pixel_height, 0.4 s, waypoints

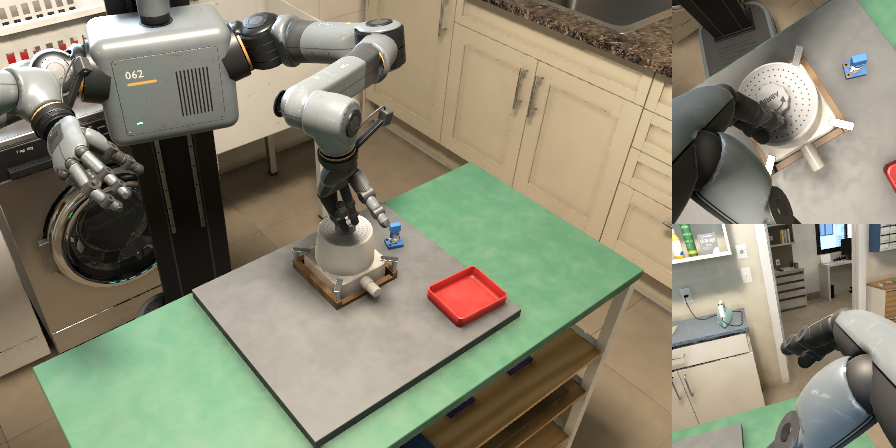R -314 586 818, 76 64 -11, 5 -23 -97, 96, tips 17 -13 122, 29 106 123, 6 107 125, -13 40 67. L 52 731 903, 47 81 -36, 47 -57 -67, 96, tips 17 13 122, 29 -106 123, 6 -107 125, -13 -40 66. Camera 945, 0 63 77, 100 0 0

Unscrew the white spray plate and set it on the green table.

R126181359t500500500r500499501 L355213204530510522500t500500500i500500500m500500500r500500500
